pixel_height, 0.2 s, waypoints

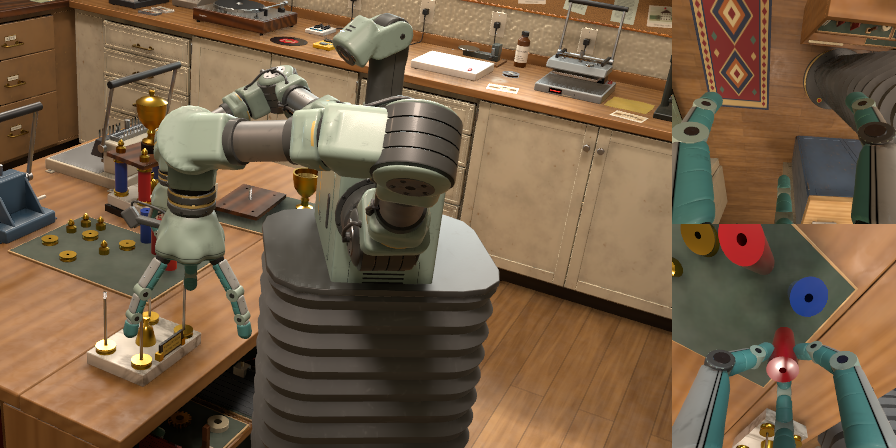R -305 927 1865, 0 100 0, 94 0 -35, 25, tips 0 -21 146, 17 11 146, -18 11 146. L -139 603 1010, 0 100 0, -12 0 99, 142, tips 0 82 147, 71 -41 147, -71 -41 147. Base. Camera 1019, 4 41 91, 100 -9 0

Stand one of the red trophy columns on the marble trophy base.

R167230141500500500485t500514494i482489490m517490491 L188311416500500500500 B500500500
